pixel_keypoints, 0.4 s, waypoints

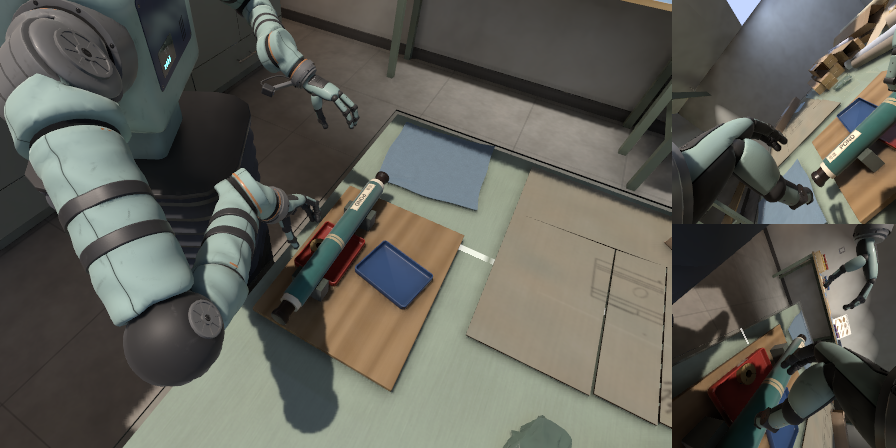R -64 13 797, 31 71 63, 44 -69 57, 64, tips 12 1 105, 18 77 106, 3 77 105. L 5 -227 879, 34 74 59, -80 -10 59, 63, tips 12 -2 104, 18 -77 105, 3 -77 105. Base. Camera 753, 3 -63 -78

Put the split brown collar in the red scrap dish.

R436446447449542448472493456t500500500i500500500m500500500 L482274499488351497515348502t500500500i500500500m500500500 B500500500
